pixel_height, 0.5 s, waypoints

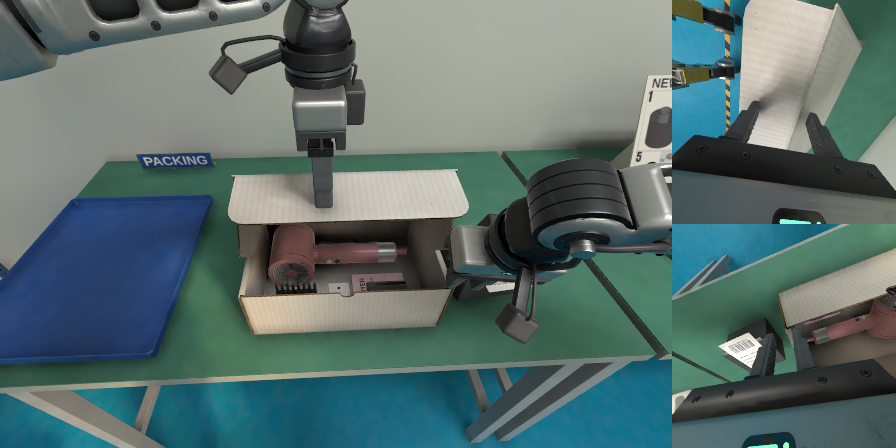R 180 362 263, -6 94 33, -100 -7 4, 24. L -16 230 321, 1 100 2, -5 -2 100, 65. Base. Head -4 44. Camera 510, 0 69 72, 100 0 0

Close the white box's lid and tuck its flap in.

R507291126476538536500 L323196250514500501499 B500500500
